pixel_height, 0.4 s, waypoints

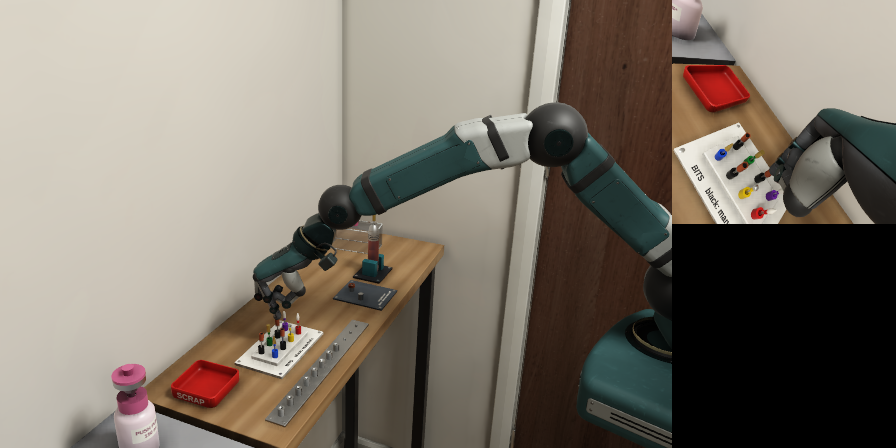R -111 596 1009, -1 100 0, -99 -1 14, 0, tips 21 43 81, 18 43 123, 6 43 74. Camera 661, 0 39 92, 100 0 0

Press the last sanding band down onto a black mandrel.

R275309070500499499500t500501500i499505502m500501500
